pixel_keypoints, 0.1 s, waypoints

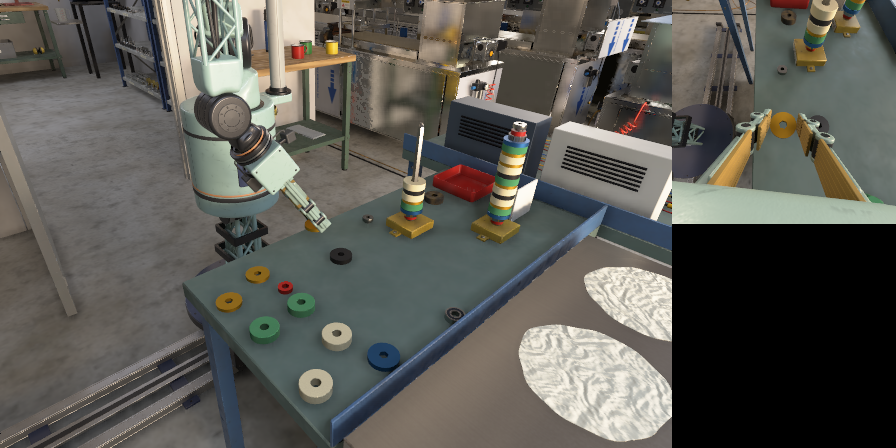R -52 -19 1050, 47 56 68, 51 45 -73, 51. Camera 609, 2 -85 -52

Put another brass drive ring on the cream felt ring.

R478389469495431473511446482
